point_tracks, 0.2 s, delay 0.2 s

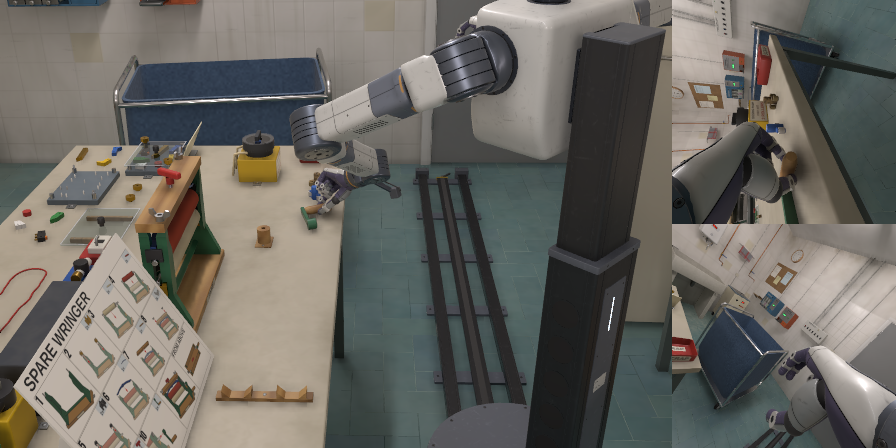R 373 -493 2180, -29 60 74, -54 -74 39, 52, tips 15 13 124, 24 80 125, 7 80 125, -10 40 66, -22 39 59. L -38 -45 2008, -65 70 29, 15 50 -85, 8, tips 15 -29 124, 15 -61 126, 6 -44 66, -10 -41 58, -21 -40 52. Base. Camera 882, -2 -89 -45
0: (485.6, 13.8, 2.091)
1: (474.9, 56.4, 2.166)
2: (459.5, 39.7, 2.194)
3: (0.015, 0.013, 0.124)
4: (0.024, 0.080, 0.125)
5: (0.007, 0.080, 0.125)
6: (-0.010, 0.040, 0.066)
7: (-0.022, 0.039, 0.059)
10: (350.4, 172.2, 1.972)
11: (321.1, 208.2, 1.996)
12: (319.6, 203.1, 2.019)
13: (0.015, -0.029, 0.124)
14: (0.015, -0.061, 0.126)
15: (0.006, -0.044, 0.066)
16: (-0.010, -0.041, 0.058)
17: (-0.021, -0.040, 0.052)
base: (0.000, 0.000, 0.000)

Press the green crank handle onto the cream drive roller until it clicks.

0: (485.5, 13.7, 2.090)
1: (474.9, 56.3, 2.165)
2: (459.4, 39.7, 2.194)
4: (0.024, 0.081, 0.125)
5: (0.007, 0.081, 0.125)
10: (337.6, 161.6, 1.950)
11: (319.0, 202.7, 1.992)
12: (317.8, 198.9, 2.009)
13: (0.016, -0.043, 0.120)
14: (0.018, -0.047, 0.121)
15: (0.006, -0.045, 0.063)
16: (-0.011, -0.042, 0.056)
17: (-0.021, -0.041, 0.051)
